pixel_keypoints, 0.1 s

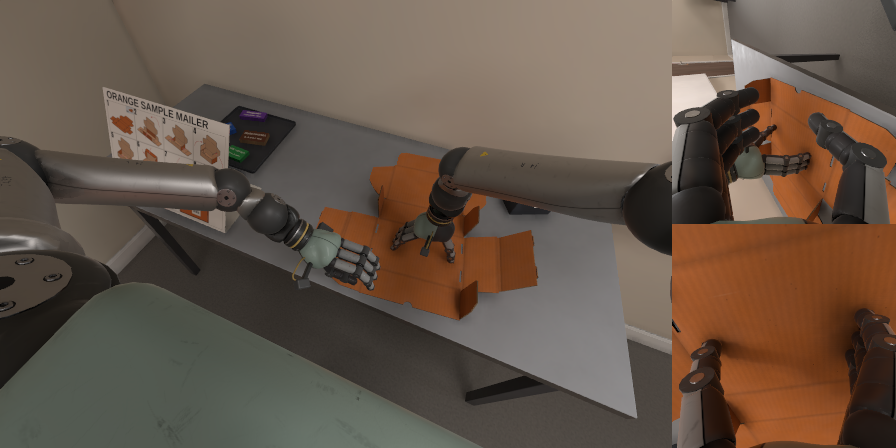R 236 67 779, 0 57 82, -92 -32 22, 126, tips 0 -75 145, 23 75 146, 0 76 146, -23 74 147. L 51 111 608, 77 56 32, -54 30 78, 49, tips 0 34 145, 23 -33 147, 0 -33 147, -23 -33 147. Base. Head 24 54. Camera 690, 0 -58 -81

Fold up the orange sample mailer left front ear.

R596504515611555512559528512t500503501i500499500m500499500r500502500 L474528518508573526530562524t500500500i500500500m500500500r500500500 B500500500 E499500
